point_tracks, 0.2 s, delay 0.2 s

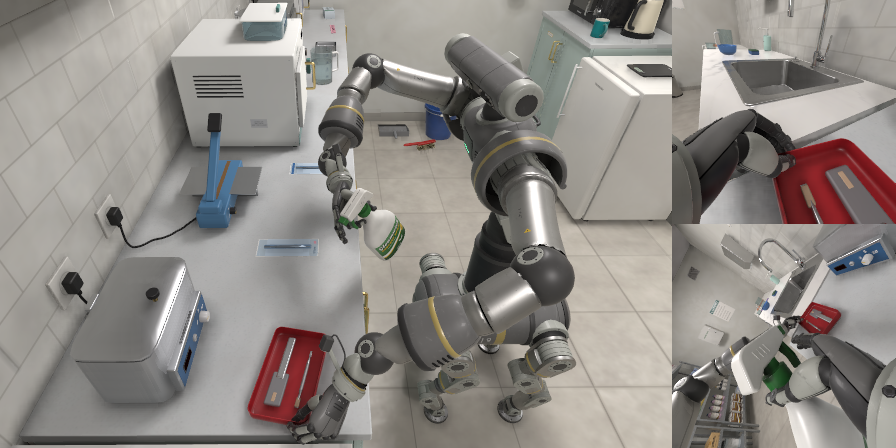R 65 -22 949, 77 40 -50, -59 74 -32, 81, tips 11 17 107, 20 110 92, 3 115 97, -9 46 97, -19 43 87. L -76 369 779, -67 47 57, 18 -64 75, 0, tips 13 -33 104, 20 -45 104, 5 -44 105, -8 -35 47, -18 -35 43. Camera 803, 0 -76 -65
0: (323.6, 194.1, 1.009)
1: (376.4, 197.4, 0.965)
2: (350.8, 230.0, 0.932)
3: (0.011, 0.017, 0.107)
4: (0.020, 0.110, 0.092)
5: (0.003, 0.115, 0.097)
6: (-0.009, 0.046, 0.097)
7: (-0.019, 0.043, 0.087)
10: (338.2, 408.1, 0.711)
11: (295.5, 417.3, 0.787)
12: (292.7, 428.0, 0.772)
13: (0.013, -0.033, 0.104)
14: (0.020, -0.045, 0.104)
15: (0.005, -0.044, 0.105)
16: (-0.008, -0.035, 0.047)
17: (-0.018, -0.035, 0.043)

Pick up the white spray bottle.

0: (326.7, 196.3, 1.014)
1: (378.2, 200.2, 0.971)
2: (357.4, 229.3, 0.942)
3: (0.014, 0.038, 0.104)
5: (0.003, 0.114, 0.097)
6: (-0.009, 0.036, 0.092)
7: (-0.016, 0.035, 0.083)
10: (338.4, 408.1, 0.711)
11: (295.7, 417.3, 0.787)
12: (292.9, 428.0, 0.772)
13: (0.014, -0.046, 0.099)
14: (0.019, -0.041, 0.102)
15: (0.004, -0.037, 0.102)
